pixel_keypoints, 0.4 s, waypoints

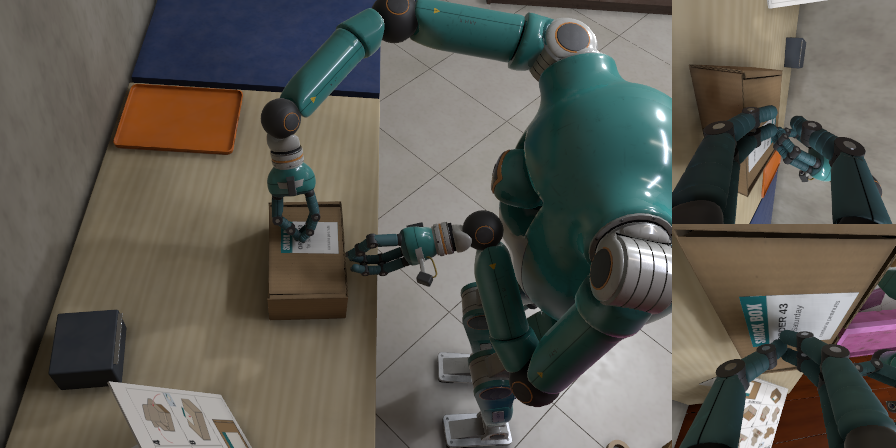R -71 17 1291, 12 88 46, 99 -15 3, 0, tips 0 -5 145, 12 4 146, -12 4 146. L 38 63 1222, -96 22 16, -26 -52 -81, 14, tips 0 16 145, 12 -15 147, -12 -15 147. Base. Camera 1171, 4 -58 -81

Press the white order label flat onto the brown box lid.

R457430503460515503472512503t500502499i500498499m500498499 L582529501516544501521557501t500499500i500501500m500500500 B500500500
